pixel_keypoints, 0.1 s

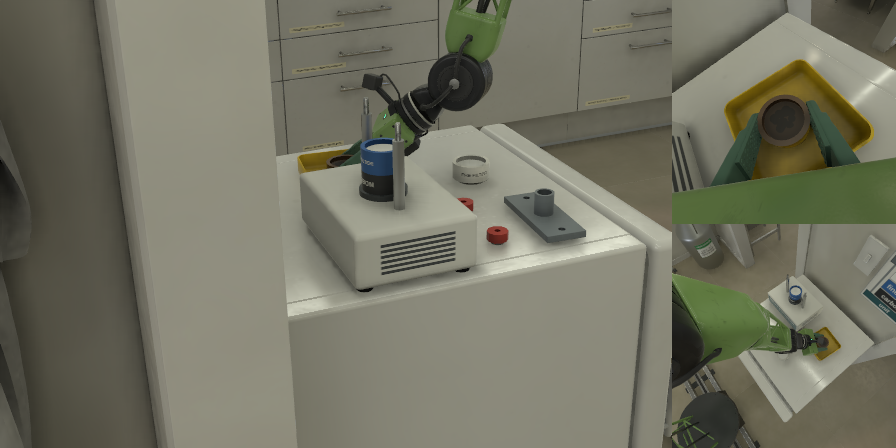R 7 -87 1636, -75 54 39, 16 -42 90, 56. Base. Camera 627, -4 -91 -42

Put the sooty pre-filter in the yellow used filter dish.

R560353500499433497507403503 B500500500
